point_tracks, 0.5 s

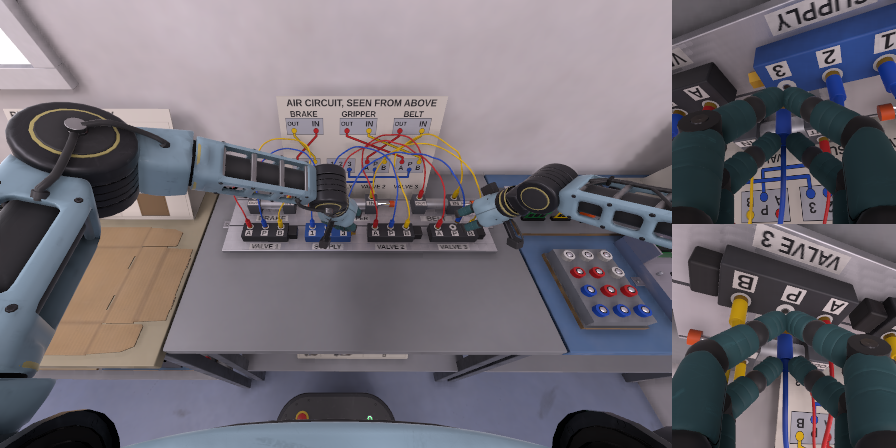R 327 -10 663, -15 23 96, -94 27 -21, 0, tips 19 -5 131, 19 8 131, -19 10 131, -19 -9 131. L 17 -10 666, 14 23 96, -94 -28 20, 0, tips 19 6 131, 19 -7 131, -19 -9 131, -19 9 131. Base. Head 0 53. Camera 624, 0 -60 -80
0: (501.3, 205.1, 0.547)
1: (468.7, 218.0, 0.665)
2: (462.0, 220.1, 0.661)
3: (0.019, -0.005, 0.131)
4: (0.019, 0.008, 0.131)
5: (-0.019, 0.010, 0.131)
6: (-0.019, -0.009, 0.131)
10: (334.8, 205.1, 0.550)
11: (337.8, 217.9, 0.668)
12: (345.3, 220.1, 0.664)
13: (0.019, 0.006, 0.131)
14: (0.019, -0.007, 0.131)
15: (-0.019, -0.009, 0.131)
16: (-0.019, 0.009, 0.131)
base: (0.000, 0.000, 0.000)
head: (0.001, 0.925)

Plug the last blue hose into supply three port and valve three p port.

0: (497.5, 214.1, 0.561)
1: (465.3, 222.9, 0.679)
2: (458.7, 225.1, 0.675)
3: (0.019, -0.001, 0.129)
4: (0.019, 0.003, 0.129)
5: (-0.019, 0.003, 0.129)
6: (-0.019, -0.003, 0.129)
10: (332.1, 212.6, 0.563)
11: (336.4, 222.0, 0.682)
12: (343.7, 224.1, 0.678)
13: (0.019, 0.002, 0.129)
14: (0.019, -0.001, 0.128)
15: (-0.019, -0.002, 0.128)
16: (-0.019, 0.002, 0.128)
head: (0.003, 0.923)
